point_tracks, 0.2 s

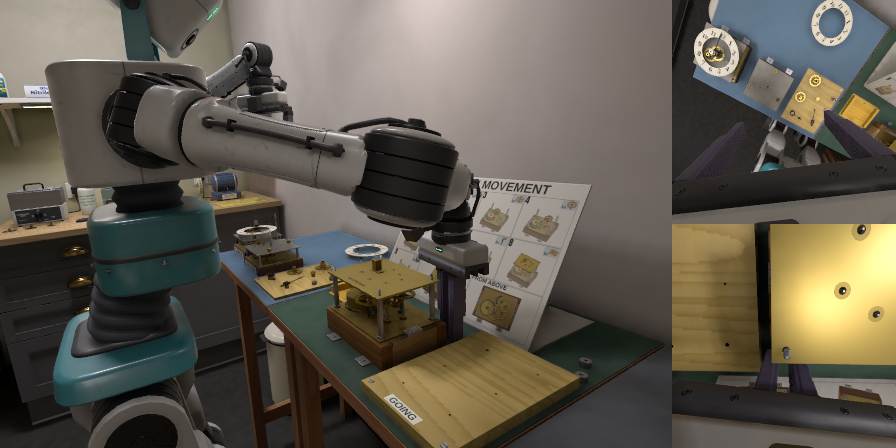R 205 187 692, 7 97 21, -37 -17 91, 14. L -182 -173 1041, 7 97 21, 91 3 -40, 128. Base. Camera 357, -7 -98 -21
0: (450.1, 264.0, 0.666)
1: (456.6, 332.5, 0.676)
2: (444.5, 324.5, 0.707)
10: (262.1, 111.8, 1.016)
11: (291.1, 157.2, 1.012)
12: (244.2, 159.4, 1.071)
base: (0.000, 0.000, 0.000)

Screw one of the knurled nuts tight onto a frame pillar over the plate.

0: (450.0, 256.1, 0.663)
1: (454.0, 323.5, 0.680)
2: (446.8, 318.9, 0.698)
